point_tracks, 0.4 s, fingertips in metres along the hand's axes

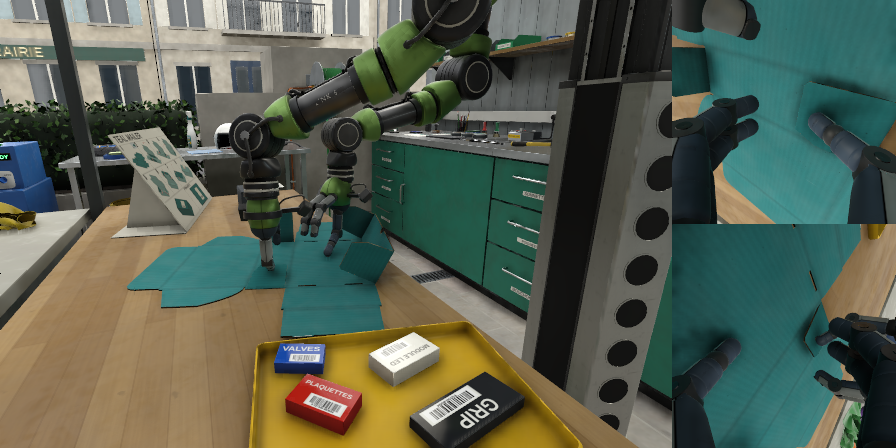R -34 34 797, -31 87 -38, -35 -48 -80, 78, tips 0 -48 145, 12 47 147, -12 47 147. L -131 55 755, -3 65 76, 9 75 -65, 44, tips 0 31 146, 12 -30 147, -12 -31 146. Base. Camera 316, -2 -96 -29
0: (336.7, 191.2, 0.843)
1: (327.6, 248.9, 0.837)
2: (309.4, 228.0, 0.758)
3 thumb: (0.000, -0.048, 0.145)
4 index: (0.012, 0.047, 0.147)
5 middle: (-0.012, 0.047, 0.147)
10: (262.6, 209.4, 0.665)
11: (269.1, 263.6, 0.734)
12: (269.9, 237.8, 0.776)
13 thumb: (0.000, 0.031, 0.146)
14 index: (0.012, -0.030, 0.147)
15 middle: (-0.012, -0.031, 0.146)
base: (0.000, 0.000, 0.000)

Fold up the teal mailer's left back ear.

0: (338.0, 196.7, 0.850)
1: (331.0, 256.6, 0.854)
2: (308.2, 229.8, 0.752)
3 thumb: (0.000, -0.077, 0.140)
4 index: (0.012, 0.048, 0.147)
5 middle: (-0.012, 0.048, 0.147)
10: (261.9, 210.2, 0.667)
11: (268.7, 264.5, 0.736)
12: (269.7, 238.9, 0.778)
13 thumb: (0.000, 0.031, 0.145)
15 middle: (-0.012, -0.031, 0.147)
